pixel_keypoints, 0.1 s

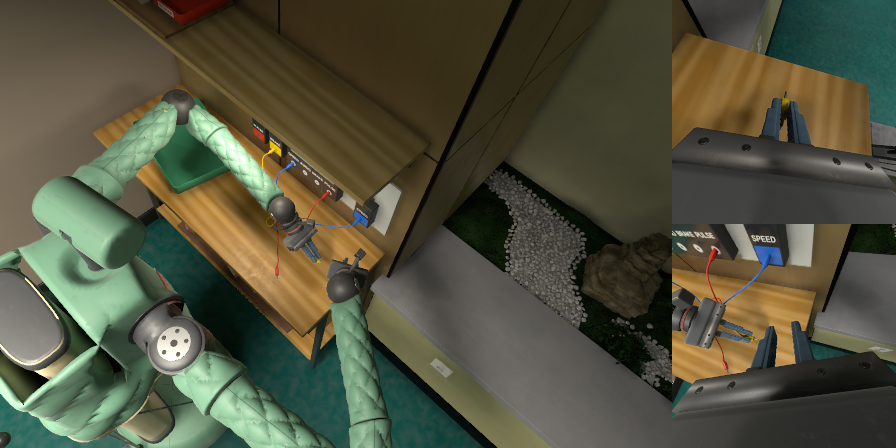R 46 122 1429, 13 -24 96, 96 28 -6, 22. L -71 116 1594, 52 78 34, -64 62 -45, 11. Base. Camera 1501, 10 -52 -85

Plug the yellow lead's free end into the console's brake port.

R510577500 L459497467478541470482534468 B500500500
